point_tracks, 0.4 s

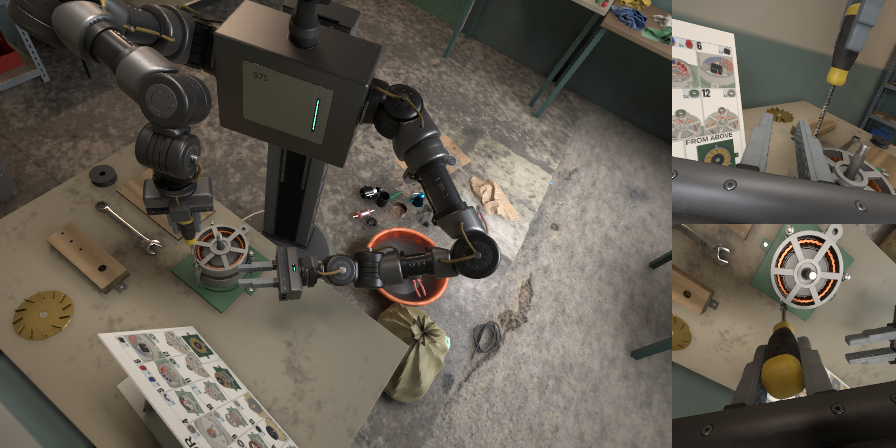R -295 4 767, -18 56 81, 96 -7 26, 29. L -199 111 835, -97 3 -25, -16 -83 53, 24. Base. Camera 973, 18 -55 -81
0: (176.8, 186.0, 0.670)
1: (172.7, 225.7, 0.761)
2: (199.0, 223.8, 0.774)
10: (298.0, 271.4, 0.865)
11: (242.4, 265.5, 0.847)
12: (243.0, 284.0, 0.824)
base: (0.000, 0.000, 0.000)

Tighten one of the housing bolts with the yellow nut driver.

0: (176.1, 184.8, 0.668)
1: (179.8, 224.1, 0.763)
2: (190.7, 223.3, 0.768)
10: (298.0, 271.3, 0.865)
11: (242.4, 265.5, 0.847)
12: (243.1, 284.0, 0.823)
